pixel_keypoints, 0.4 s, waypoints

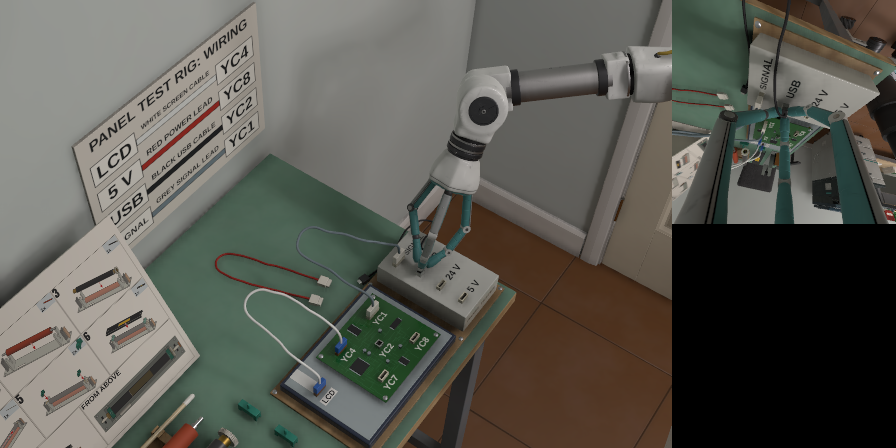R 149 61 1700, -28 86 42, 69 49 -54, 7, tips 0 -9 200, 9 7 200, -7 6 199. Base. Camera 1437, 0 -63 -78

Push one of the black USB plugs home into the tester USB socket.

R609461499582547499590556501t500508497i492493496m507494497 B500500500
